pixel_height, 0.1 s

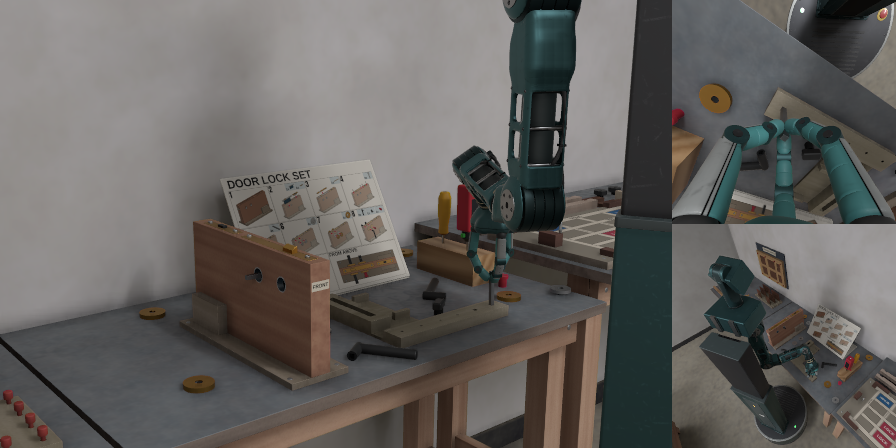R 320 504 1670, 0 100 0, -79 0 -62, 3, tips 0 -8 152, 8 4 152, -11 6 152. Base. Camera 592, 0 23 97, 100 0 0

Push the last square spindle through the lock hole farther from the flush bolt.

R492273088500500500503t500515491i479488485m521488485 B500500500
